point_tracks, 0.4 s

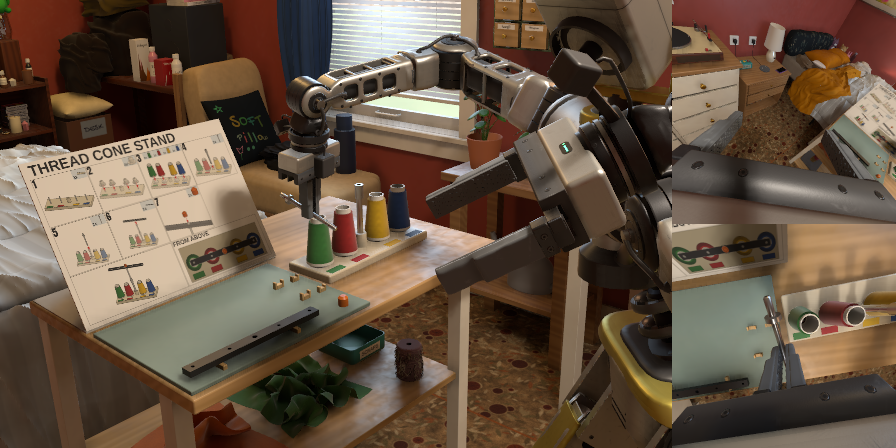R -46 -25 1417, 0 89 46, 64 -35 68, 7. L 88 9 616, -86 43 26, 4 -46 89, 110. Base. Camera 1407, -4 -94 -34
0: (308.3, 146.2, 1.362)
1: (304.3, 211.4, 1.408)
2: (314.2, 206.4, 1.426)
10: (594.7, 165.3, 0.585)
11: (441.6, 198.4, 0.674)
12: (456.0, 278.0, 0.559)
base: (0.000, 0.000, 0.000)

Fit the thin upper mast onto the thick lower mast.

0: (337.3, 134.5, 1.374)
1: (316.4, 193.0, 1.430)
2: (323.0, 189.9, 1.445)
10: (594.7, 165.1, 0.585)
11: (441.6, 198.3, 0.674)
12: (456.1, 277.8, 0.559)
